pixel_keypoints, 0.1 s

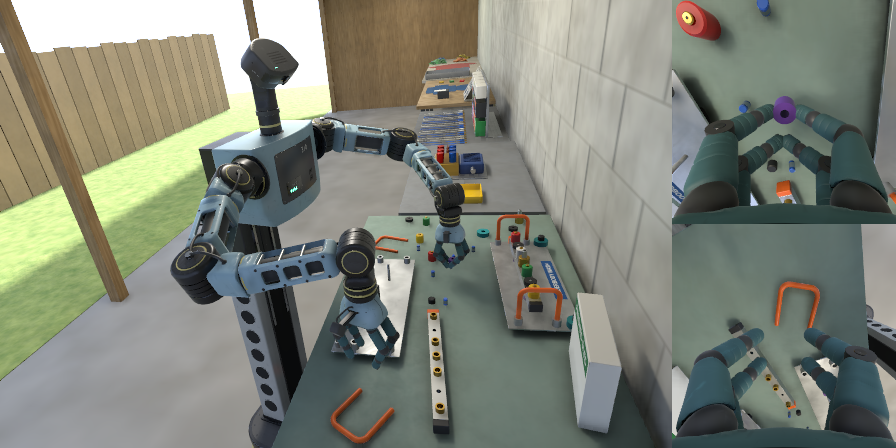R 61 246 814, 12 90 43, -82 -15 56, 41, tips 19 -28 131, 19 29 131, -19 28 131, -19 -28 131. L 353 117 1298, 13 90 42, 87 9 -48, 16, tips 19 17 130, 19 -16 130, -19 -6 128, -19 4 128. Base. Camera 1607, -12 -90 -43

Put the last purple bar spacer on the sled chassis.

R525612500545696498516679502t500500500i500499500m500500500r500500500 L588498491593550495586550487t500484493i500527486m500518489r500481489 B500500500
